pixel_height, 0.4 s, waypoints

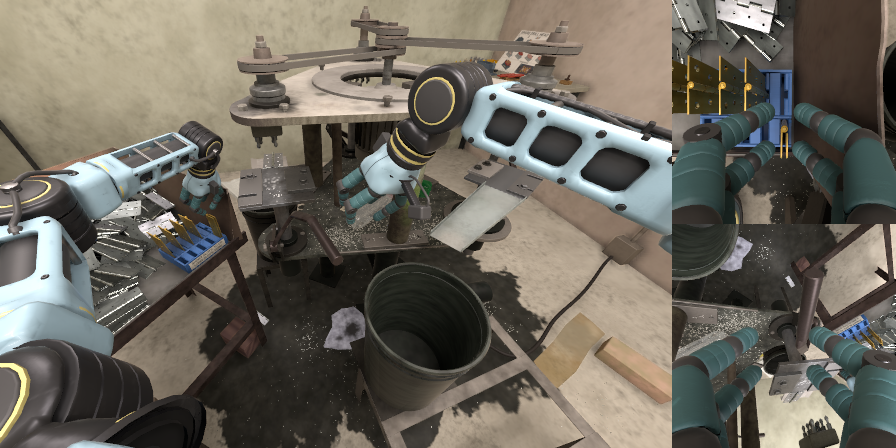R 46 275 367, -35 89 29, -89 -21 -41, 39, tips 19 -28 131, 19 28 131, -19 28 131, -19 -28 131. L -372 431 590, -36 91 21, 51 0 86, 14, tips 19 15 131, 19 -15 131, -19 -16 131, -19 16 131. Base. Head 29 40. Camera 572, 0 65 76, 100 0 0

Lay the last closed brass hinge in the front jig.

R361207297500500500501t500500500i500501500m500500500r500500500 L203205139497500494493t500496498i500505498m500505498r500495498 B500500500 E500500
